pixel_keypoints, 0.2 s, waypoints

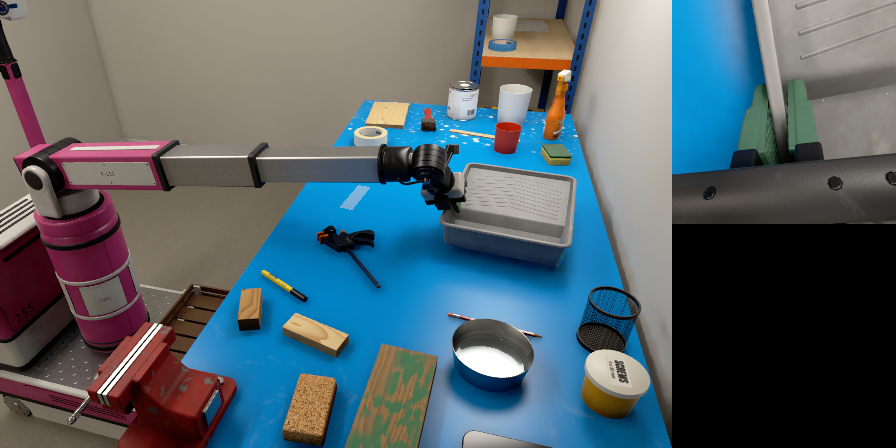R 289 -49 1230, 47 45 76, 86 -6 -50, 10. Camera 1538, -2 -84 -54

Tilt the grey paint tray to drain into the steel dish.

R599440506611477504618475508
